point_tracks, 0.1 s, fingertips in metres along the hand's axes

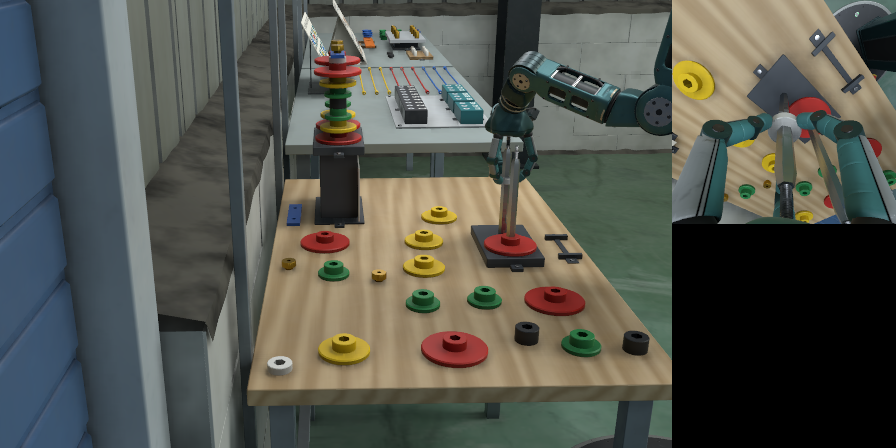R 368 -106 1701, 1 94 34, 25 32 -91, 33, tips 0 -24 152, 22 13 152, -22 13 152. Base. Camera 650, -1 -94 -35
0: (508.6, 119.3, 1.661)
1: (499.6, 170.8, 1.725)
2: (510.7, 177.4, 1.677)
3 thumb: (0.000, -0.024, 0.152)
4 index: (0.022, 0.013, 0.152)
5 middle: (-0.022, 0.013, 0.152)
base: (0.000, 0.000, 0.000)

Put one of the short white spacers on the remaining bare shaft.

0: (508.8, 122.0, 1.663)
1: (500.9, 174.1, 1.722)
2: (509.2, 179.1, 1.686)
3 thumb: (0.000, -0.025, 0.152)
4 index: (0.023, 0.013, 0.152)
5 middle: (-0.023, 0.013, 0.152)
